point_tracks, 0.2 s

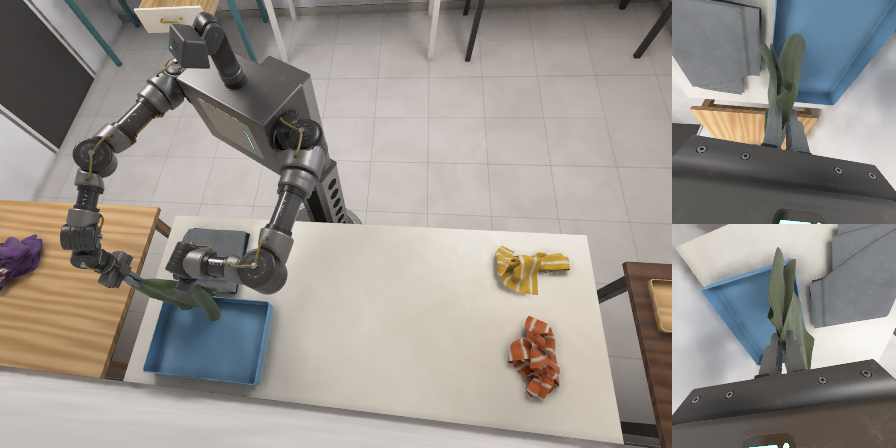R -679 198 1292, 34 53 78, 16 -85 51, 8. L -489 207 1259, -31 45 84, -16 84 -51, 7. Base. Camera 2270, -12 -42 -90
0: (108.9, 265.3, 1.198)
1: (135.3, 284.5, 1.285)
2: (138.8, 277.1, 1.299)
10: (188.2, 272.9, 1.159)
11: (187.1, 288.9, 1.252)
12: (190.1, 281.3, 1.266)
base: (0.000, 0.000, 0.000)

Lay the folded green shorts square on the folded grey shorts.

0: (114.0, 263.6, 1.220)
1: (139.1, 283.6, 1.304)
2: (142.4, 276.9, 1.318)
10: (192.1, 271.5, 1.180)
11: (190.3, 288.3, 1.271)
12: (193.3, 281.1, 1.286)
